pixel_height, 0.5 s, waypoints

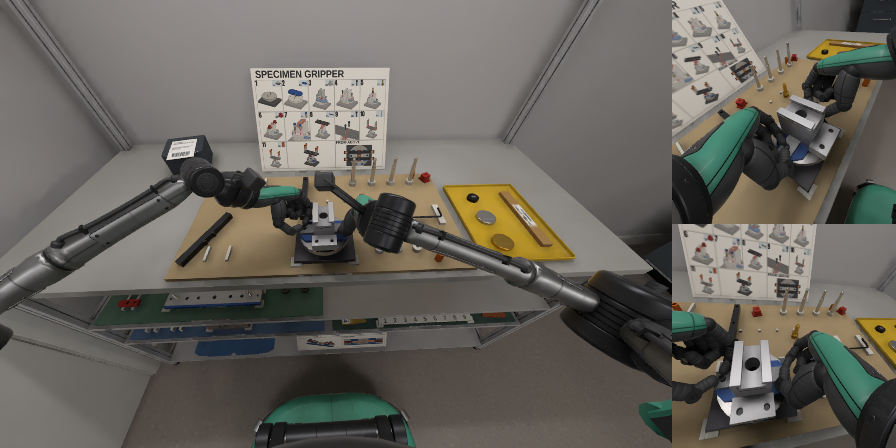R 21 382 333, -41 89 19, 40 -1 92, 0, tips 21 44 103, 19 56 106, 7 44 69, -10 41 60, -22 40 54. L -69 384 329, 39 89 -24, -53 0 -85, 0, tips 17 -36 107, 19 -56 108, 7 -44 67, -10 -41 60, -22 -41 54. Base. Head -3 40. Camera 455, 1 75 67, 100 -1 0

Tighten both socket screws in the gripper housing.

R343228070499463500508t497486505i499504502m499500503r500500506l501499505 L303229069500464501505t500503500i499495500m500500500r500501502l500500500 B500500500
